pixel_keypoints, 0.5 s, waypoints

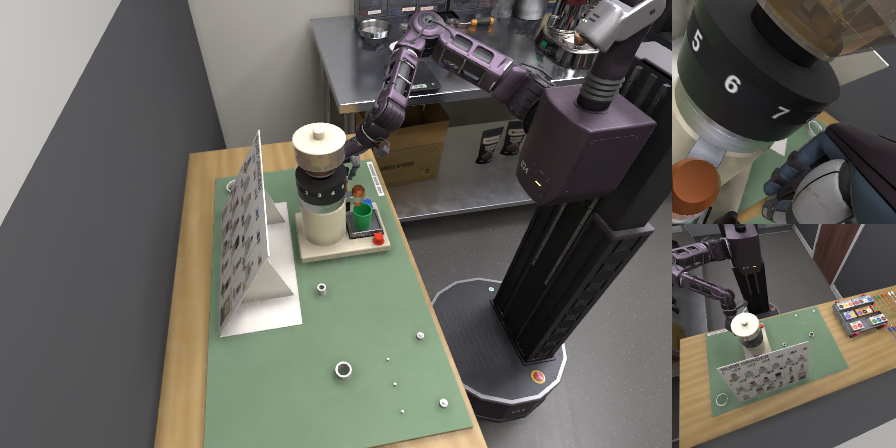R 27 -127 1078, 2 69 72, -100 -5 8, 3, tips 13 30 104, 20 44 106, 5 48 105, -9 35 48, -18 35 44. Base. Camera 1665, -2 -69 -73

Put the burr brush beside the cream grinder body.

R509376510512432509506432509t501507497i499497499m500496498r500500500l501499501 B500500500
